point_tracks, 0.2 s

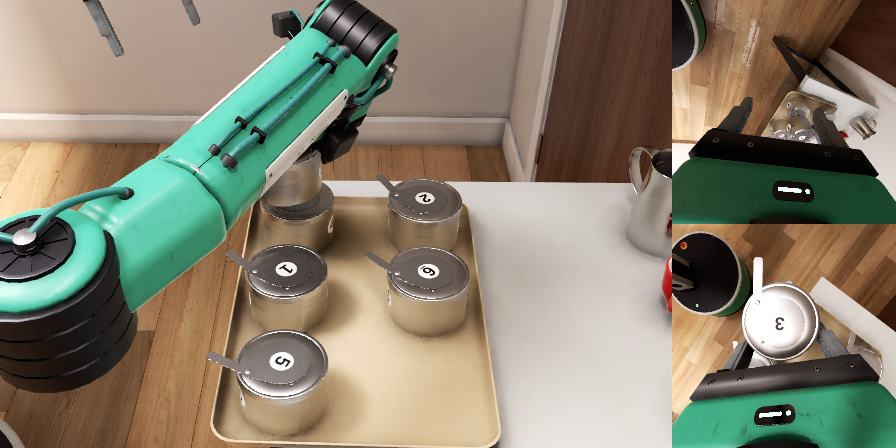R -48 -63 938, -29 51 81, 71 -45 54, 86. L -222 -237 1002, 32 81 50, 92 -39 5, 90. Camera 663, 0 -78 -63
0: (322.6, 101.6, 0.841)
1: (258.3, 187.7, 0.909)
2: (326.3, 149.1, 0.966)
10: (108.6, -68.2, 0.942)
11: (194.9, 11.6, 1.004)
12: (111.4, 45.6, 0.999)

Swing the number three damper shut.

0: (358.8, 125.5, 0.802)
1: (292.2, 214.6, 0.869)
2: (350.5, 174.2, 0.925)
10: (108.9, -68.8, 0.943)
11: (195.0, 11.1, 1.005)
12: (111.4, 45.0, 1.000)
